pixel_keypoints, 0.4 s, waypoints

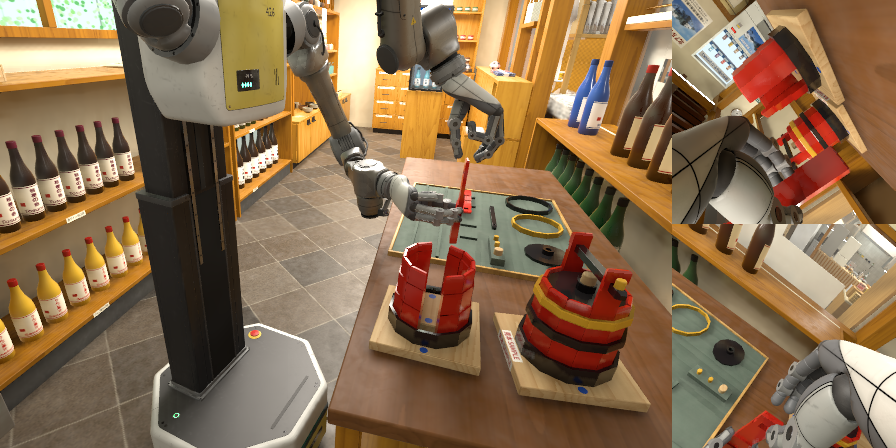R 260 -140 764, -5 90 43, 97 15 -20, 21, tips 16 32 135, 26 69 136, 7 70 135, -11 44 71. L 249 -27 819, 97 14 -22, 25 -40 88, 25, tips 15 -28 134, 26 -69 135, 7 -70 135, -11 -47 60. Base. Camera 1267, 4 -90 -43

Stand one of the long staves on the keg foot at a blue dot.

R639330524618420522637423523t501504500i500495500m500497500r500500499 L560468500617475492617483508t502483495i499508498m500508498r500500500 B500500500
